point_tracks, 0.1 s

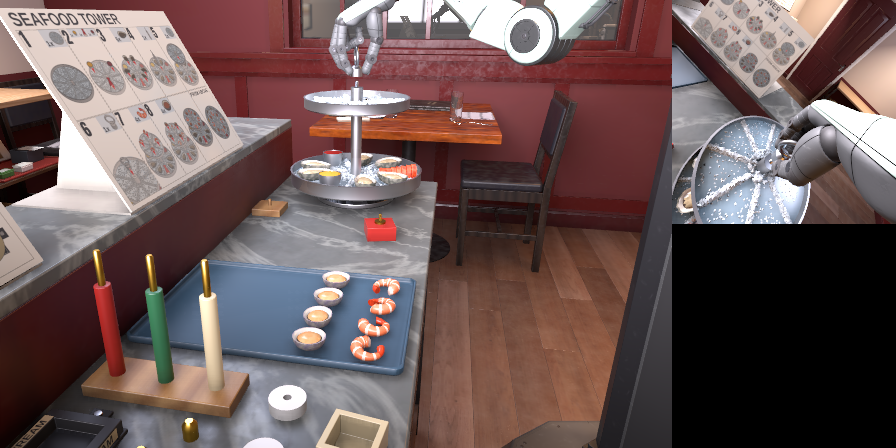R 48 -348 1179, 0 93 36, -100 1 -5, 18, tips 20 38 149, 31 75 150, 8 76 150, -14 52 68. Base. Camera 404, 0 -93 -36
0: (357.6, 6.7, 1.136)
1: (365.3, 65.3, 1.180)
2: (348.0, 65.3, 1.178)
3: (0.020, 0.038, 0.149)
4: (0.031, 0.075, 0.150)
5: (0.008, 0.076, 0.150)
6: (-0.014, 0.052, 0.068)
base: (0.000, 0.000, 0.000)

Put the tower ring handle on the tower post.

0: (357.6, 9.7, 1.137)
1: (362.0, 68.1, 1.181)
2: (351.3, 68.1, 1.180)
3: (0.022, 0.054, 0.144)
4: (0.029, 0.068, 0.148)
5: (0.008, 0.068, 0.147)
